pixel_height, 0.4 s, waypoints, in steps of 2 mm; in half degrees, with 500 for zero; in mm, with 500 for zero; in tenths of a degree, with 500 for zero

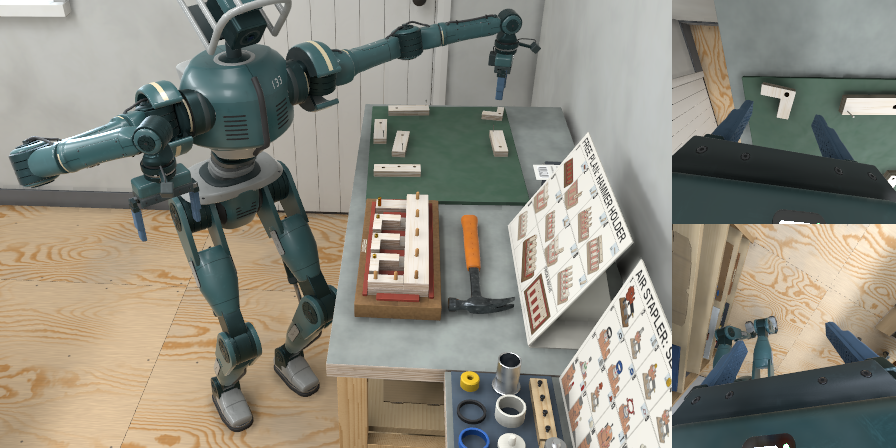R -370 857 1264, 0 100 0, -83 0 -56, 110. L 471 934 2060, -2 100 -1, -28 -1 -96, 83. Base. Camera 1899, -2 56 83, 100 3 0

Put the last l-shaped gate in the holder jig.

R169224521 L499110445496500496500 B500500500
